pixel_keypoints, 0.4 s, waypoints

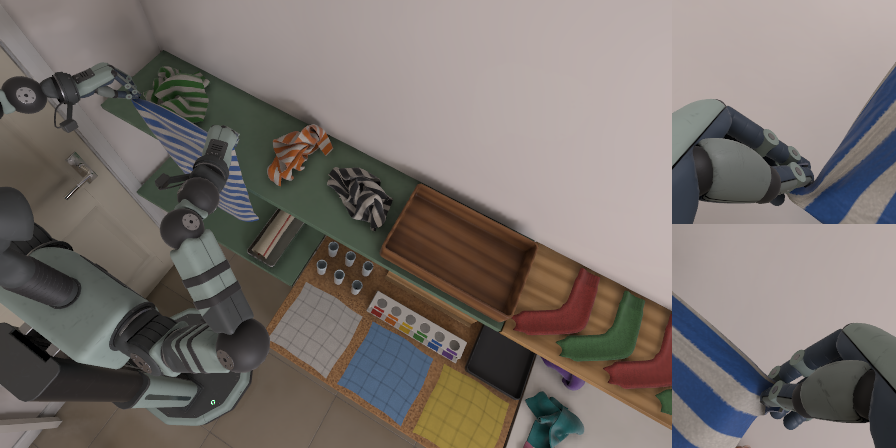R -244 -179 834, -7 -21 98, 25 -95 -19, 0, tips 13 42 104, 19 47 107, 2 38 104, -11 38 102. L -464 -301 883, 47 10 88, -61 75 24, 0, tips 16 -37 105, 18 -43 106, 3 -38 105, -10 -38 102. Base. Camera 1431, 6 -42 -91

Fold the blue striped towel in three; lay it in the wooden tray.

R373375502386382502388368502t504529483i497476489m502493495r500500500 L246269501299310501303299501t501468482i498520491m502509494r500500500 B500500500
